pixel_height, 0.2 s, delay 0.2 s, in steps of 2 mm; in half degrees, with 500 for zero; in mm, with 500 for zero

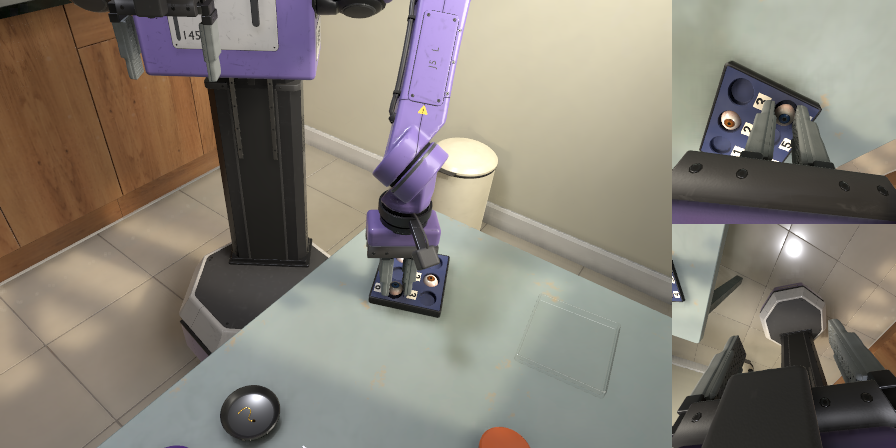R -210 263 645, 0 100 0, -100 0 4, 94. L 95 541 525, 0 100 0, -100 0 -1, 22. Camera 1331, 1 63 77, 100 -1 0

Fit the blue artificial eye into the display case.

R173067534 L395284394500500500510
